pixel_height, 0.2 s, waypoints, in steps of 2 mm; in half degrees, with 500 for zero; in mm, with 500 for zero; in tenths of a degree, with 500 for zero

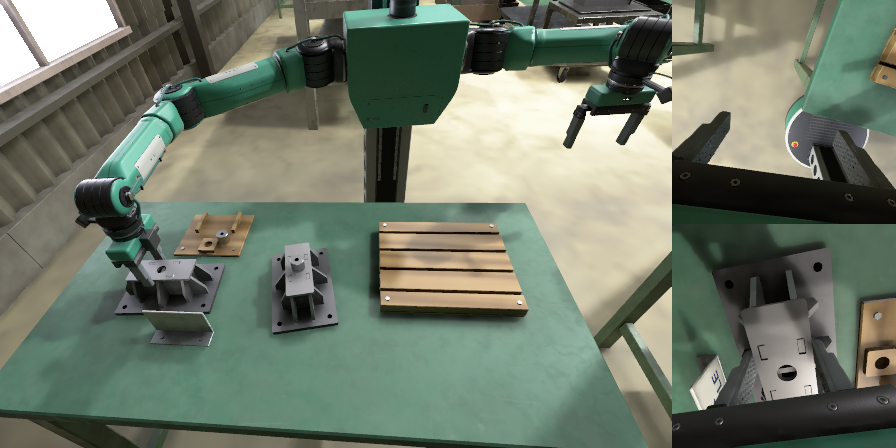R -448 579 496, 0 100 1, 2 -1 100, 58. L 565 427 697, 0 100 1, -100 0 -3, 110. Base. Camera 1476, -4 68 73, 100 6 0

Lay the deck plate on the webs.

R153270447501500501511 L595140524 B500500500
